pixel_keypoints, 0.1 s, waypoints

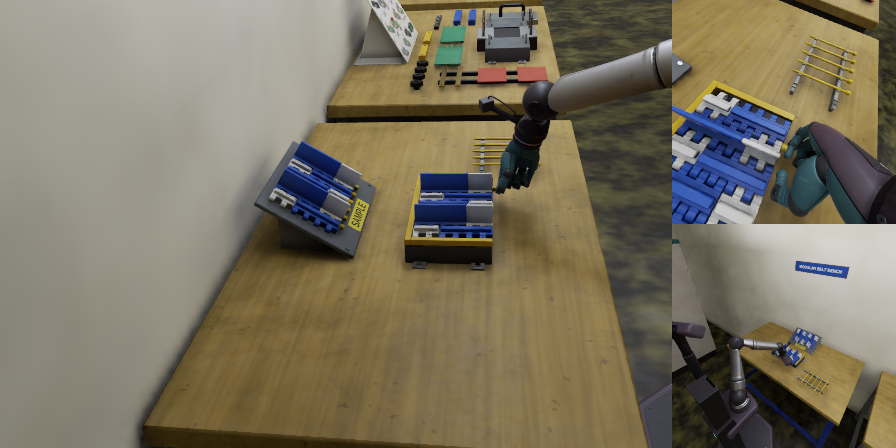R 344 -60 1662, -31 94 15, 20 -9 98, 9, tips 18 30 106, 18 64 108, 7 43 74, -10 41 66, -21 39 60. Base. Camera 766, -8 -89 -45

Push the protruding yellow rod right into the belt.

R684372498665453500665452496t500502499i500499500m500500500r500500499l501499500 B500500500
